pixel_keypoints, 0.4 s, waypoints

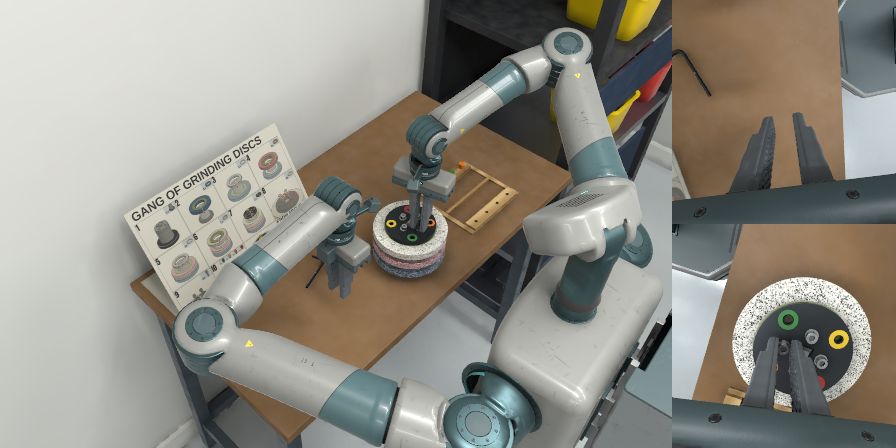R 191 -1 1561, 2 68 73, -86 -37 36, 14. L 8 132 1417, 2 68 73, 72 50 -49, 22. Base. Camera 1275, -2 -68 -73

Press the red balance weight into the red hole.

R585440498590501497573492499 L502537500510601500496585500 B500500500
